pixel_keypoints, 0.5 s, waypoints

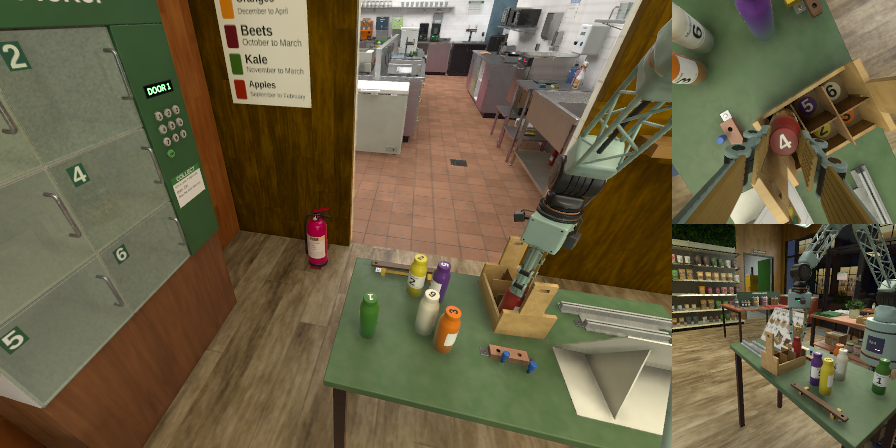R 535 171 861, 0 82 57, 75 -38 54, 40. Base. Camera 814, 0 -82 -57

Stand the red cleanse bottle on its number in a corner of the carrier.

R699541503677598498689580507 B500500500
